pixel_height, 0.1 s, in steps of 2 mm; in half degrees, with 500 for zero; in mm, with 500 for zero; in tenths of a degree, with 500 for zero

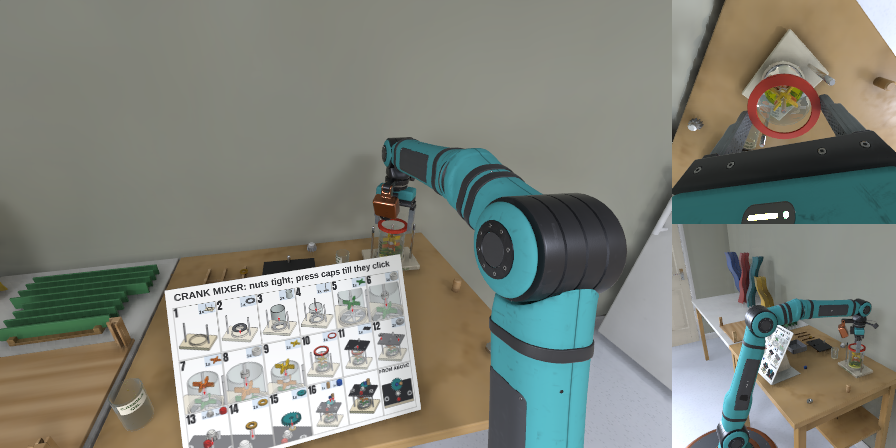R 178 445 846, 0 100 0, 88 0 -47, 94. Base. Camera 1393, 0 47 88, 100 1 0

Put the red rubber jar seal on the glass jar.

R392223472500500500492 B500500500
